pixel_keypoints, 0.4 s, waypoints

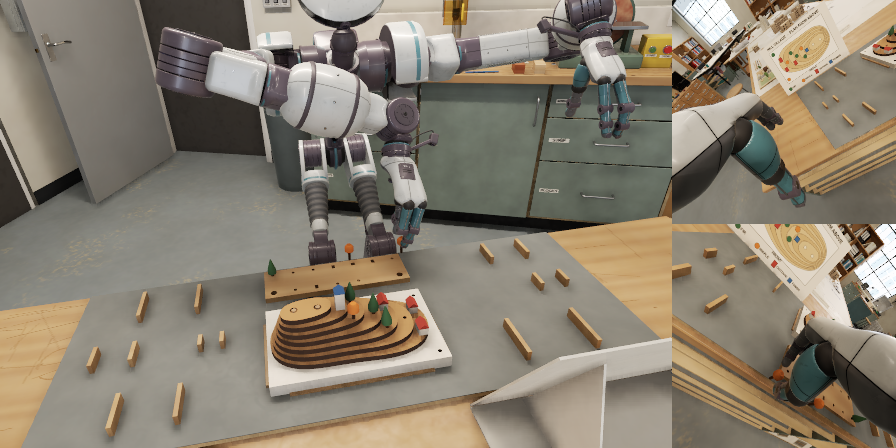R 146 22 1026, -12 86 49, 17 50 -85, 18, tips 21 31 153, 23 85 154, 9 54 93. L 562 -232 1014, 6 86 51, -15 -50 85, 119, tips 21 14 152, 30 -130 154, 6 -130 154. Base. Camera 1393, -6 -86 -51

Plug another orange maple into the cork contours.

R574448507561511509567528504t500500500i500500500m499500500 L764259500 B500500500
